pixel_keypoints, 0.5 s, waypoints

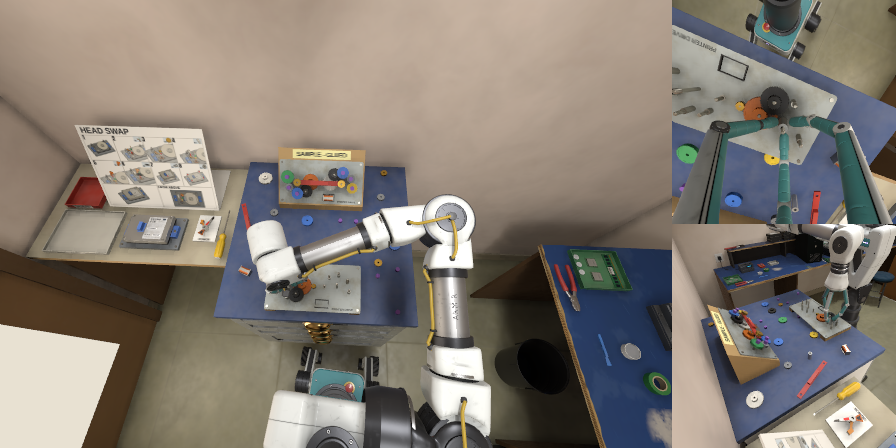R -146 178 874, 0 48 88, -98 -16 9, 20, tips 0 -17 199, 14 8 199, -14 8 199. Base. Camera 906, 0 -47 -88

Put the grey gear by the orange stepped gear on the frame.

R443563480458586482443581483t500499501i502501500m499500501
